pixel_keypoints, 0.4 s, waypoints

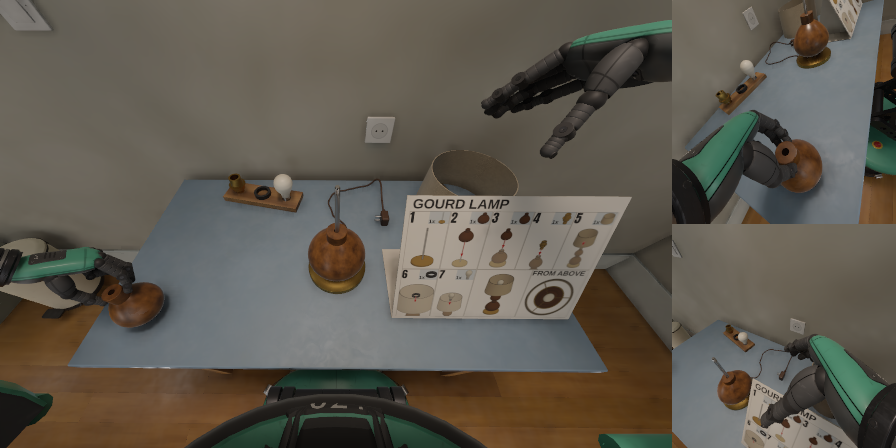R 241 -134 295, -57 58 58, -17 -77 61, 96, tips 15 -12 123, 21 106 124, 4 106 125, -13 107 122, -28 104 102. L -458 141 463, 18 74 65, -71 56 -43, 28, tips 15 -24 124, 23 -66 125, 6 -66 125, -10 -42 56, -22 -42 51. Base. Head 0 45. Camera 566, 0 -61 -79

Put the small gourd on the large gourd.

R804197499t500500500 L180449211250549269273531263t503471491i498515495m500514494r500500500l500500500 B500500500
